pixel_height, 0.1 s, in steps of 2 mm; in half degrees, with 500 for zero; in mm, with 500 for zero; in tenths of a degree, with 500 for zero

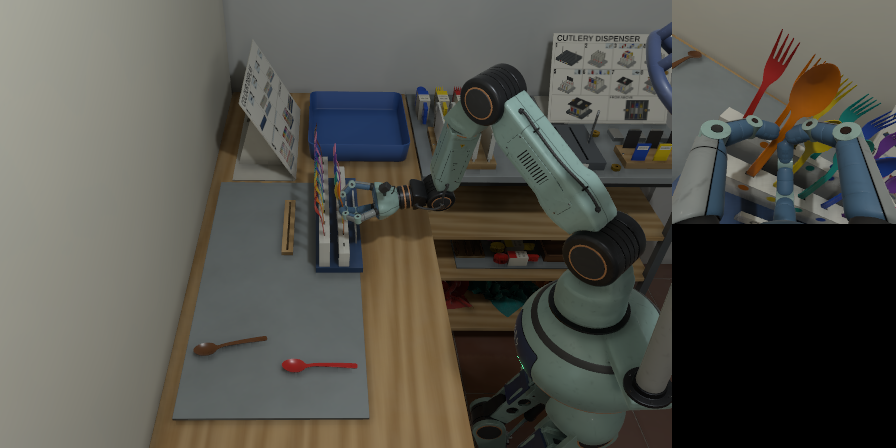R 25 969 1203, -99 14 -9, -10 -2 100, 6, tips 0 -14 132, 7 6 130, -7 6 130. Base. Camera 1973, 1 65 76, 100 -2 0

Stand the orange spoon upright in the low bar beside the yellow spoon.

R338207501500500500494t500505497i497497497m503497497 B500500500
